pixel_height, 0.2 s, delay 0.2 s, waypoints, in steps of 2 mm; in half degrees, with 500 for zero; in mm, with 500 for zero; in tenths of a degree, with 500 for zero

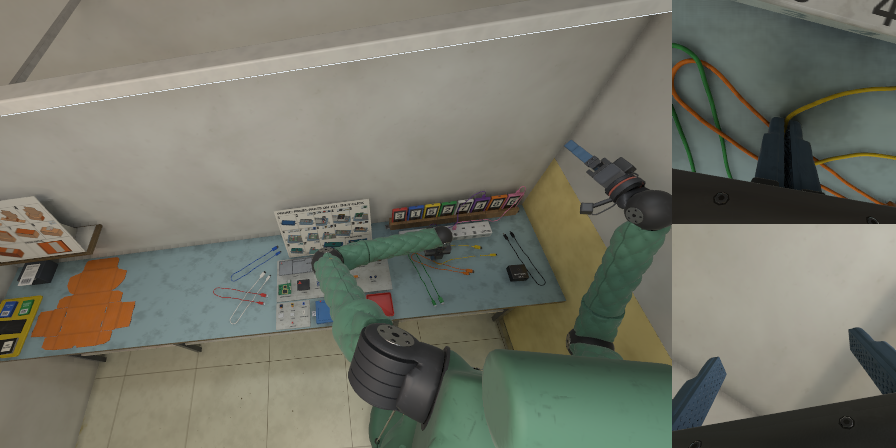R 561 685 578, -27 14 95, -74 -66 -12, 110. L 298 1402 622, 0 100 0, 100 0 7, 3. Base. Camera 1422, -10 85 51, 99 11 0

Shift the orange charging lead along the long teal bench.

R580153369 L433257010500502500519 B500500500
